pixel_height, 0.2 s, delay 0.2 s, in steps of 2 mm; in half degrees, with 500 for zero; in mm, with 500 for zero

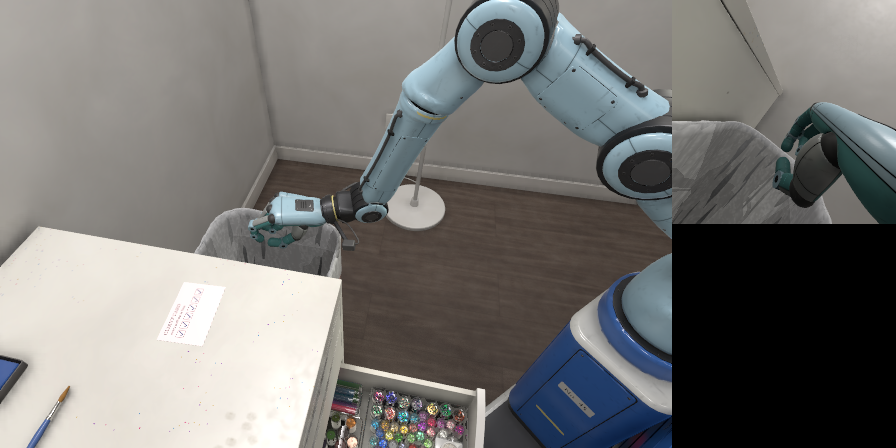R -187 713 578, -66 75 -3, -74 -66 -7, 3, tips 20 41 128, 22 70 130, 8 52 81, -12 50 71, -26 48 64. Camera 1336, -2 75 66, 100 3 0

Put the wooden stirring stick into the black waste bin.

R262239314500500500503t500497500i498505500m500499506r500498508l500499504
